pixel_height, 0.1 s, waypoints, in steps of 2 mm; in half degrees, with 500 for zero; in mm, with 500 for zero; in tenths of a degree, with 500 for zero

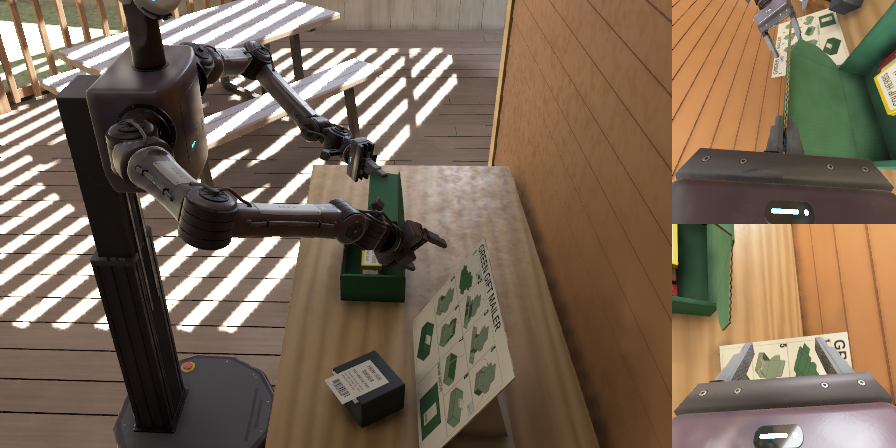R 183 920 1224, 66 62 42, 70 -71 -6, 85. L 102 902 1549, 57 10 -81, -15 99 1, 2. Base. Camera 1950, -1 56 83, 100 2 0

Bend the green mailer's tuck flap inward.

R425254515500501500500 L386171530502500534498 B500499500
